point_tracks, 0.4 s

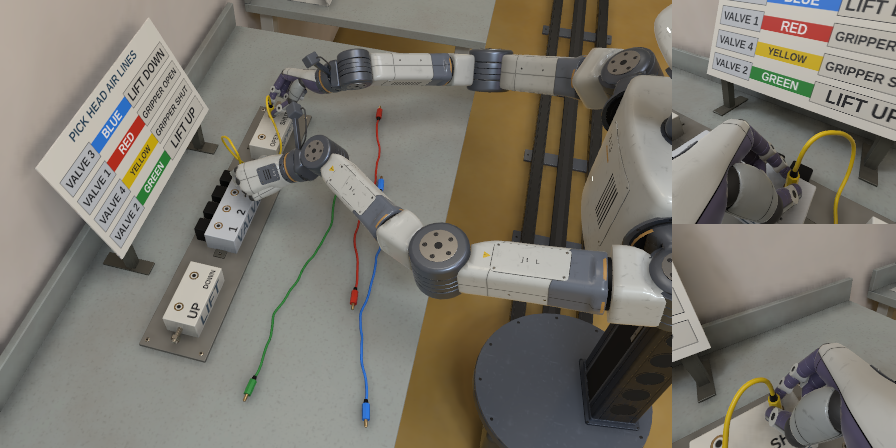R -138 -260 1503, -60 70 39, -49 -71 51, 1, tips 19 36 124, 20 60 127, 6 45 63, -10 43 56, -22 42 51. L -193 -106 1385, -40 -2 92, 87 -34 37, 1, tips 18 -36 124, 16 -59 126, 7 -45 63, -10 -43 56, -22 -42 51. Base. Camera 1099, -1 -61 -79
0: (304.8, 65.6, 1.456)
1: (276.1, 110.6, 1.498)
2: (272.0, 104.9, 1.509)
3: (0.019, 0.036, 0.124)
4: (0.020, 0.060, 0.127)
5: (0.006, 0.045, 0.063)
6: (-0.010, 0.043, 0.056)
7: (-0.022, 0.042, 0.051)
10: (258.9, 168.7, 1.275)
11: (246.8, 170.6, 1.389)
12: (237.4, 173.8, 1.381)
13: (0.018, -0.036, 0.124)
14: (0.016, -0.059, 0.126)
15: (0.007, -0.045, 0.063)
16: (-0.010, -0.043, 0.056)
17: (-0.022, -0.042, 0.051)
base: (0.000, 0.000, 0.000)

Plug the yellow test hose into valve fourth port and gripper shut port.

0: (312.2, 61.7, 1.459)
1: (285.2, 109.0, 1.497)
2: (278.3, 99.5, 1.515)
3: (0.016, 0.026, 0.124)
4: (0.015, 0.070, 0.125)
5: (0.006, 0.043, 0.067)
6: (-0.010, 0.042, 0.060)
7: (-0.021, 0.040, 0.054)
10: (263.6, 174.8, 1.261)
11: (255.1, 175.2, 1.378)
12: (238.4, 181.0, 1.365)
13: (0.016, -0.023, 0.124)
14: (0.016, -0.071, 0.125)
15: (0.007, -0.043, 0.067)
16: (-0.010, -0.041, 0.059)
17: (-0.021, -0.040, 0.054)
